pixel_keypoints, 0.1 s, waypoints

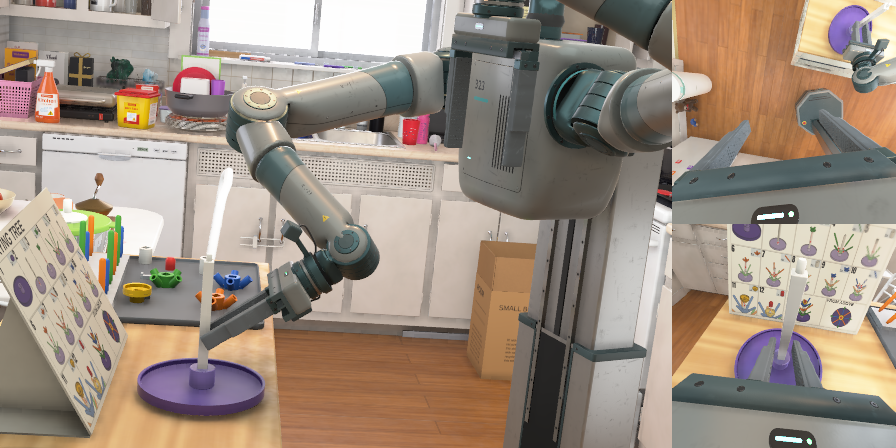R -196 175 1612, -86 51 3, -10 -23 97, 30. L 187 -98 1323, -8 97 22, -42 -23 88, 128. Camera 1519, 9 -97 -22

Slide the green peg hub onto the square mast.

R455594500390659500390644500 L654244500614371500676400500
